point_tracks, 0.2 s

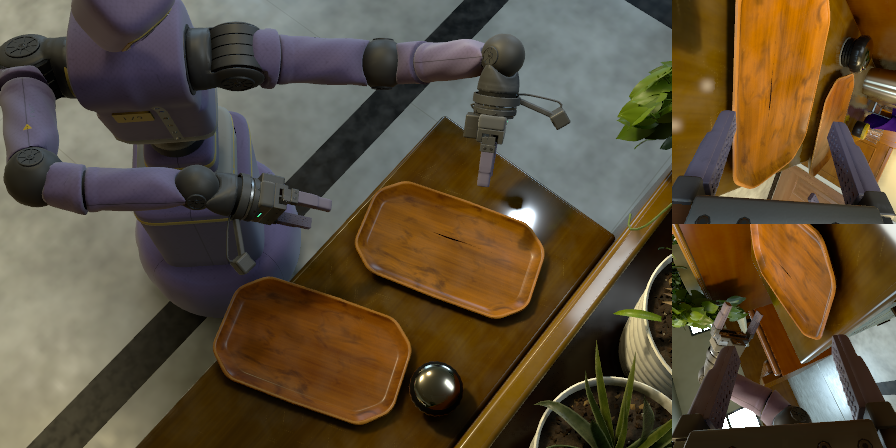R -34 -15 1147, 91 20 35, -40 33 85, 68. L 231 -78 1183, -8 95 30, -25 27 -93, 68. Camera 1161, -2 -38 -92
0: (235.0, 195.4, 1.105)
1: (323.5, 202.4, 1.110)
2: (301.2, 222.3, 1.185)
10: (496.1, 94.3, 1.147)
11: (482.8, 178.4, 1.142)
12: (486.9, 166.6, 1.223)

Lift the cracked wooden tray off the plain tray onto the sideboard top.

done
